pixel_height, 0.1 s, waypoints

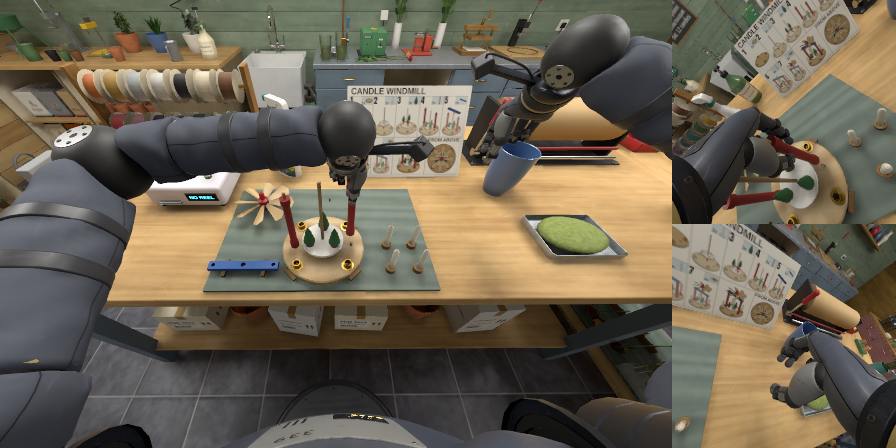R 333 263 437, 0 100 0, 45 0 89, 35, tips 15 22 124, 24 72 125, 6 72 125, -10 41 66, -21 39 59. L 37 328 373, 0 100 1, -9 1 -100, 12, tips 15 -32 125, 24 -59 125, 6 -59 126, -10 -40 63, -22 -39 57. Base. Head -3 49. Camera 523, 0 75 66, 100 0 0

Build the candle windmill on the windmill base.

R488152260500499500501t500500500i500500500m500500500r500500500l500500500 L354203178499499500488t500495499i500502500m500503499r500500500l501499501 B500500500 E499500
